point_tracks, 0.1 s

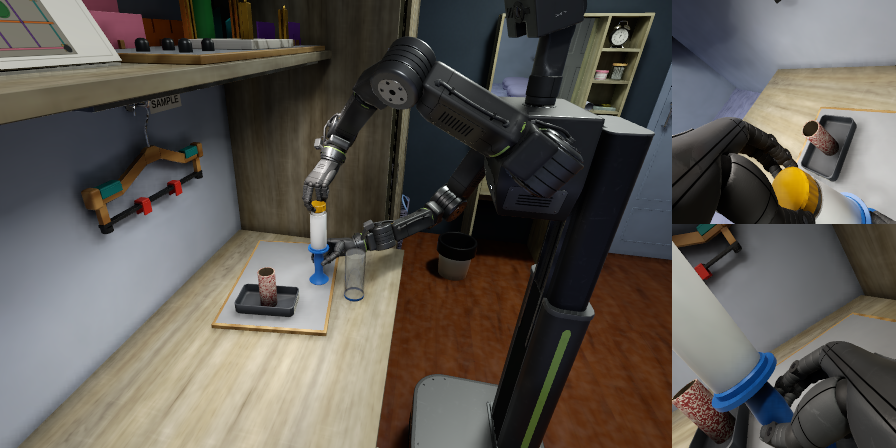R -47 101 1039, -60 57 -56, -78 -28 55, 18, tips 12 22 105, 20 52 106, 7 52 105, -9 36 47, -18 35 43. L -51 -49 955, -1 89 45, 60 -36 71, 34, tips 13 -11 105, 21 -57 106, 5 -58 105, -8 -36 47, -18 -35 43. Base. Camera 634, 1 -89 -45
0: (343.3, 233.8, 1.106)
1: (323.3, 261.3, 1.028)
2: (312.9, 256.7, 1.049)
3: (0.012, 0.022, 0.105)
4: (0.020, 0.052, 0.106)
5: (0.007, 0.052, 0.105)
6: (-0.009, 0.036, 0.047)
7: (-0.018, 0.035, 0.043)
10: (314.4, 158.6, 0.901)
11: (321.8, 200.7, 0.974)
12: (308.4, 207.4, 0.936)
13: (0.013, -0.011, 0.105)
14: (0.021, -0.057, 0.106)
15: (0.005, -0.058, 0.105)
16: (-0.008, -0.036, 0.047)
17: (-0.018, -0.035, 0.043)
base: (0.000, 0.000, 0.000)

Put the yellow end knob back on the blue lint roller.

0: (343.3, 234.2, 1.106)
1: (321.2, 260.8, 1.033)
2: (314.9, 258.0, 1.046)
3: (0.008, 0.049, 0.094)
4: (0.017, 0.036, 0.100)
5: (0.005, 0.040, 0.099)
7: (-0.018, 0.035, 0.042)
10: (314.3, 159.2, 0.902)
11: (321.5, 202.7, 0.966)
12: (308.8, 206.3, 0.946)
13: (0.015, -0.026, 0.103)
14: (0.019, -0.048, 0.103)
15: (0.005, -0.054, 0.103)
16: (-0.009, -0.035, 0.047)
17: (-0.018, -0.034, 0.043)
